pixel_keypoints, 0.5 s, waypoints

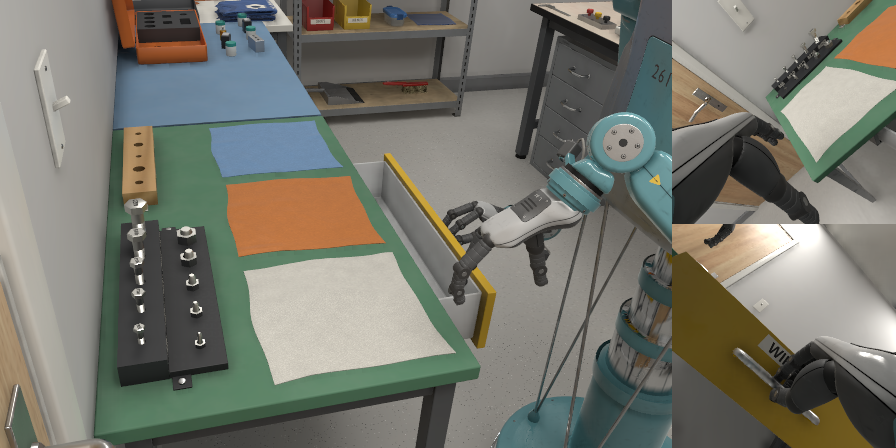R 232 29 1303, -86 51 6, -45 -68 -58, 5, tips 16 38 124, 23 57 126, 3 58 125. L 209 76 810, -3 85 53, 97 -11 23, 96, tips 15 12 123, 21 -106 124, 4 -106 125. Base. Camera 1430, 4 -85 -53

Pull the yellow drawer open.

R669474502620524501617515504t504530486i497476489m501489495 L679466501 B500500500
